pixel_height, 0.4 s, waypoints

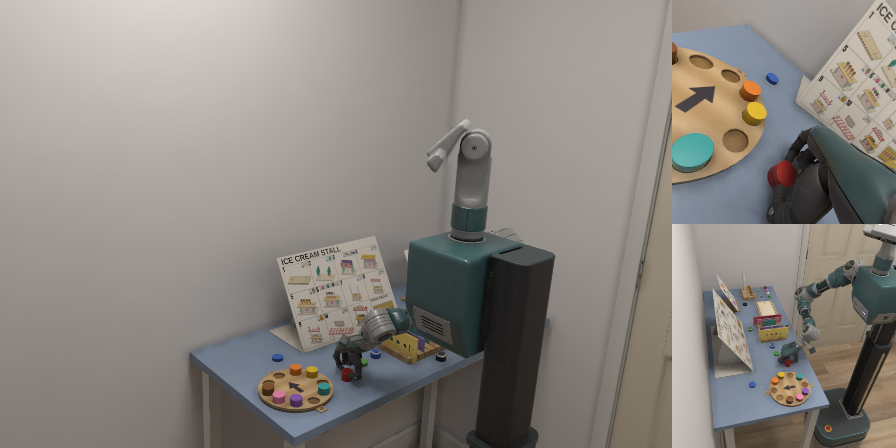R 66 898 1554, 0 100 1, -60 -1 80, 19, tips 17 23 106, 17 69 108, 7 45 63, -10 43 56, -22 41 51. Base. Camera 910, 1 28 96, 100 -4 0

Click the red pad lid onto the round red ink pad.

R343366029500500500508t499495500i499506500m500499506r500498504l500498504 B500500500
